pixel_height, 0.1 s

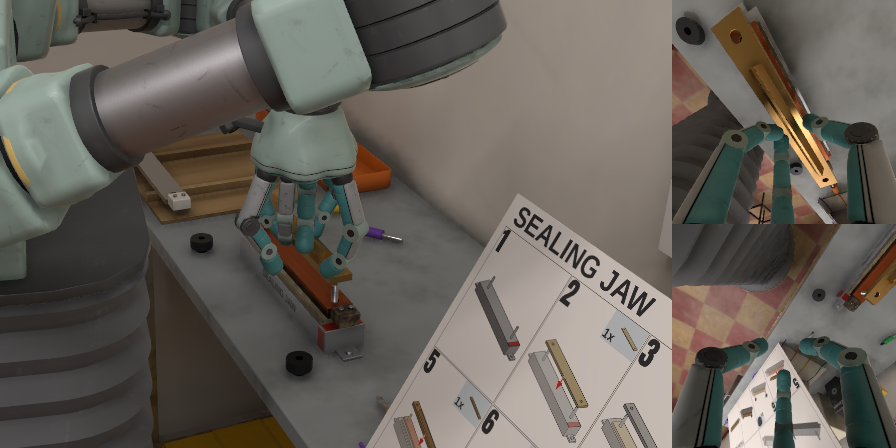R -10 489 925, 0 100 0, 88 0 48, 41, tips 0 -29 146, 25 14 146, -25 14 147. L -30 597 1183, 0 100 -1, 90 1 44, 15, tips 0 32 145, 6 -6 144, -3 -5 145. Base. Camera 688, 2 44 90, 100 -4 0

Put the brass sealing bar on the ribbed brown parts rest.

R302253199500500500499t500500500i500499500m500500500 L287227093500500500520t500463479i465522460m536525455 B500500500
